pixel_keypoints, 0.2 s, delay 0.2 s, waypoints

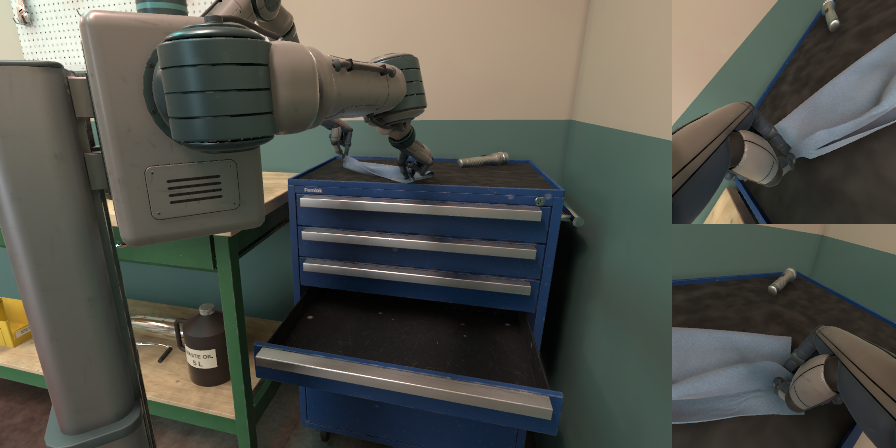R 198 -131 1076, -13 72 69, 96 -9 28, 0, tips 16 43 120, 17 58 121, 7 33 70, -7 28 64, -17 31 57. L 22 -217 1241, 7 94 33, -75 27 -61, 0, tips 16 -44 120, 17 -58 122, 7 -33 70, -8 -29 64, -17 -31 57. Camera 606, -2 -95 -30

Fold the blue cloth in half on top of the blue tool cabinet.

R583358494568416494574416494t503524487i505473488m500500500r500500499l500500501 L503332498503392498508390498t503475487i505528488m500500500r500500499l501500500
